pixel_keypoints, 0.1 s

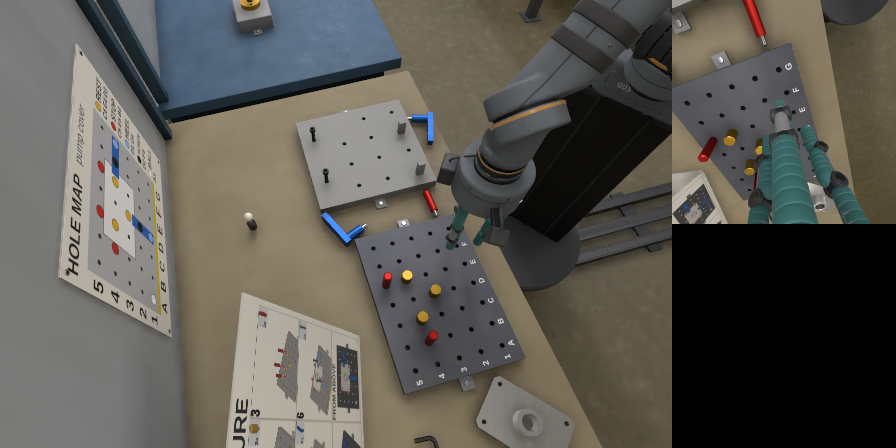R 225 18 705, 4 49 87, 78 -56 27, 41. Base. Camera 1606, -4 -47 -88

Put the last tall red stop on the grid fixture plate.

R633427532600491537632480519 B500500500
